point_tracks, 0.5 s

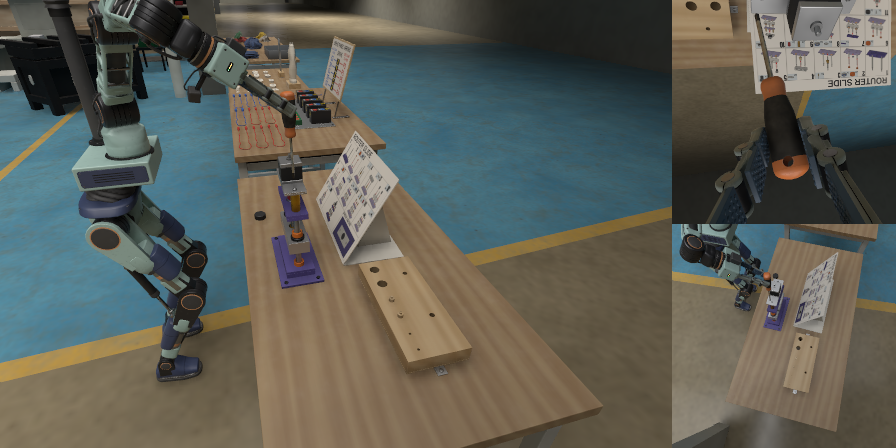R -118 -260 833, 68 32 66, -53 -41 74, 31. Base. Camera 699, 0 -85 -53
0: (235.1, 73.3, 0.753)
1: (286.5, 107.2, 0.814)
2: (276.6, 103.0, 0.852)
base: (0.000, 0.000, 0.000)

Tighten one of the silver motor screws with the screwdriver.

0: (237.2, 80.0, 0.761)
1: (286.7, 112.5, 0.826)
2: (279.7, 108.1, 0.855)
